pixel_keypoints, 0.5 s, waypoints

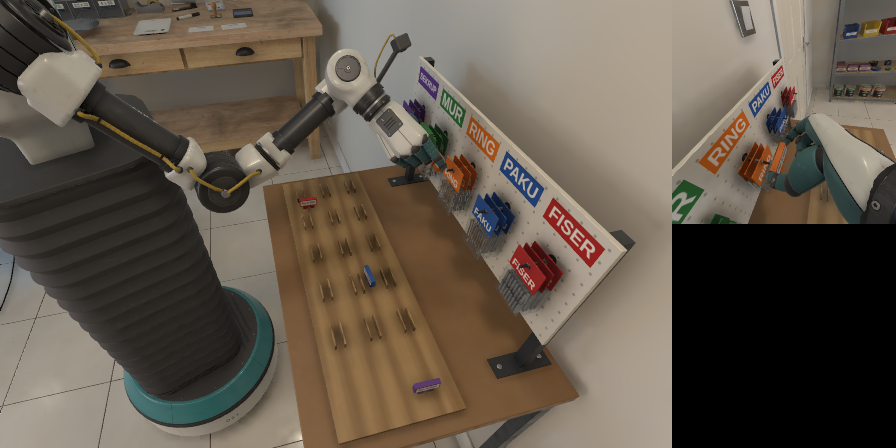R 189 -131 693, 69 37 62, 24 69 -68, 29, tips 16 16 124, 16 75 125, 6 45 63, -10 42 56, -22 41 51. Base. Camera 716, -1 -70 -71

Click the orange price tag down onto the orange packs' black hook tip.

R574346506605389498613403513t502522496i502478495m500500500r500500500l500500500 B500500500
